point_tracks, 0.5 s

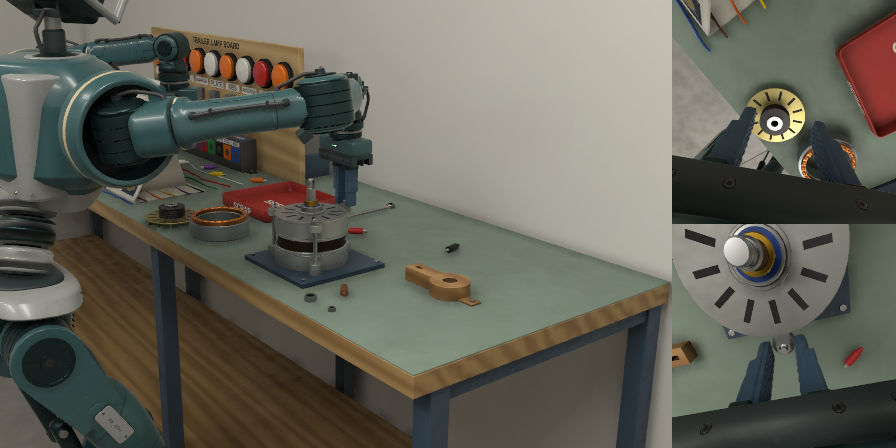R 19 -50 1681, 1 96 29, -59 -23 77, 22. L -354 -187 1958, 1 95 30, 99 3 -15, 56. Base. Camera 1412, 0 -96 -29
0: (344.3, 135.9, 1.646)
1: (351.2, 199.5, 1.665)
2: (338.2, 194.9, 1.697)
10: (173.7, 86.5, 1.922)
11: (193.6, 140.3, 1.952)
12: (161.3, 139.6, 1.964)
base: (0.000, 0.000, 0.000)

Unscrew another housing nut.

0: (344.2, 136.0, 1.646)
1: (347.6, 198.3, 1.674)
2: (341.4, 196.2, 1.689)
10: (173.7, 86.5, 1.922)
11: (193.6, 140.2, 1.952)
12: (161.3, 139.6, 1.964)
